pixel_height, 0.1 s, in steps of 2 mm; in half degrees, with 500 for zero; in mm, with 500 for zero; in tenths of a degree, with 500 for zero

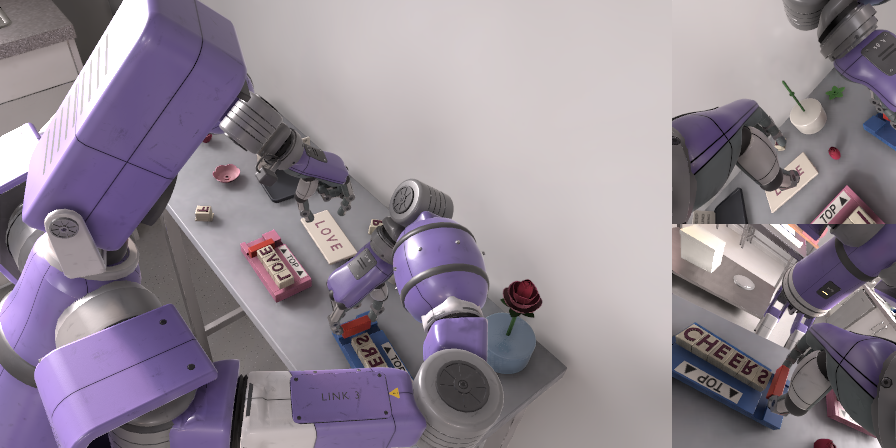R 40 782 546, 0 100 0, -90 0 -43, 28, tips 15 17 124, 15 75 125, 6 45 63, -10 43 56. L -9 706 714, 1 100 0, -96 1 -28, 25, tips 15 -19 124, 15 -75 126, 6 -44 74, -10 -40 66. Base. Camera 1718, 1 72 70, 100 -1 0

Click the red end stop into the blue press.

R355325464500500500485t501512498i501489498m500500500r500500500 L325212506t500500500i500500500m500500500r500499500
